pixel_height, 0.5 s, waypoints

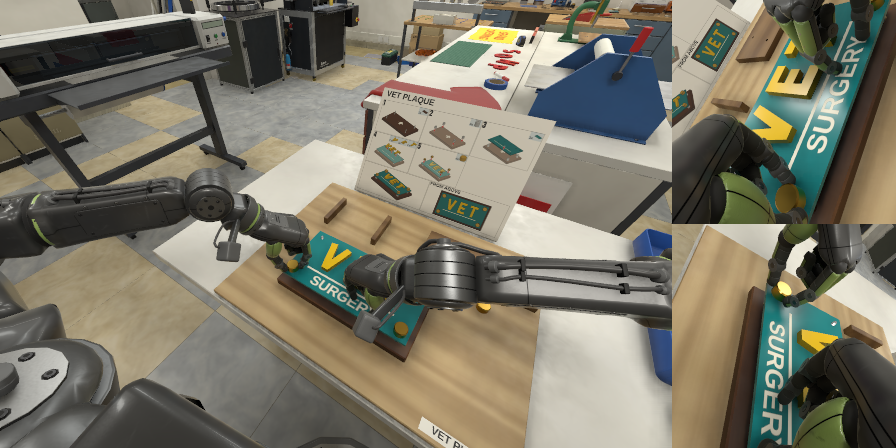R 48 458 258, 0 100 1, -61 -1 79, 19, tips 15 23 124, 15 71 126, 6 44 74, -10 40 66, -21 39 60. L -88 455 346, 0 100 0, -96 0 -29, 10, tips 15 -29 124, 18 -62 126, 7 -44 70, -10 -42 63, -22 -41 56. Base. Camera 529, 0 70 72, 100 0 0

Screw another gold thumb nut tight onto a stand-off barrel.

R362307057499501500499t506502500i500503500m500500500r500500500l500500500 L292263073500500500490t491489499i508510499m500500499r500500500l501500499 B500500500
